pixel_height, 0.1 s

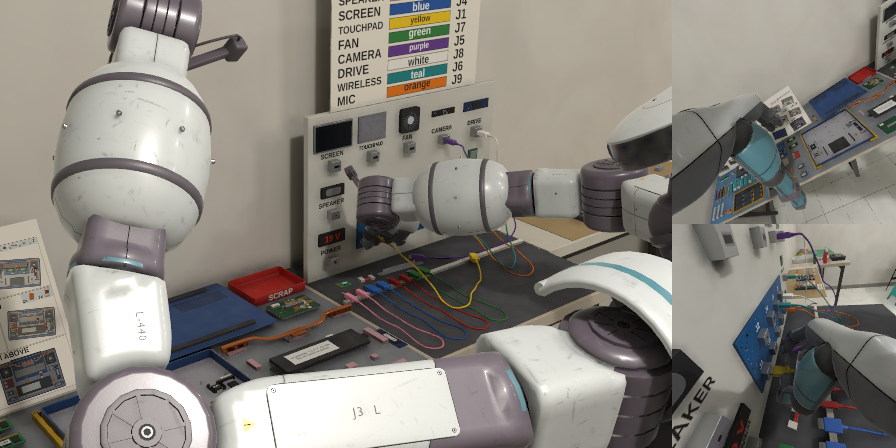R 104 821 1911, -34 80 50, 85 3 52, 1, tips 23 44 132, 36 73 135, 9 56 79. L -240 404 1096, 0 100 0, 63 0 -78, 119, tips 21 14 152, 30 -130 154, 6 -130 154. Base. Camera 887, 1 38 93, 100 -1 0

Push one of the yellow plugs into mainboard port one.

R376243064499500506499t504517492i495483490m500500500 L132190482 B500500500
